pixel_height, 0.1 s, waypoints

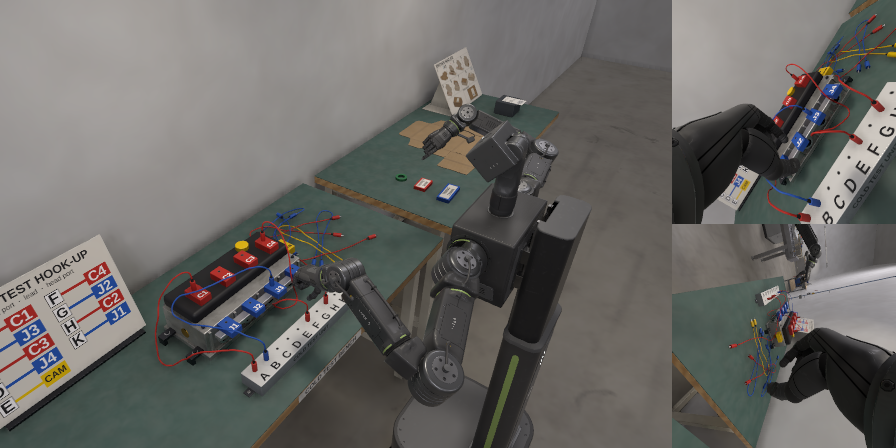R 335 858 1644, -56 81 17, -49 -16 -85, 15, tips 13 20 105, 13 58 105, 6 36 62, -8 34 56, -18 32 50. L -73 901 967, -31 95 8, 57 26 -78, 14, tips 12 -21 104, 13 -59 105, 5 -36 62, -8 -34 56, -18 -33 50. Base. Camera 1137, 0 58 82, 100 -1 0

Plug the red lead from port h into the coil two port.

R425155279500500500499t500500500i500500500m500500500r500500499l500500500 L305290235500500501501t499500500i500500500m500500500r500500500l500500500 B500500500
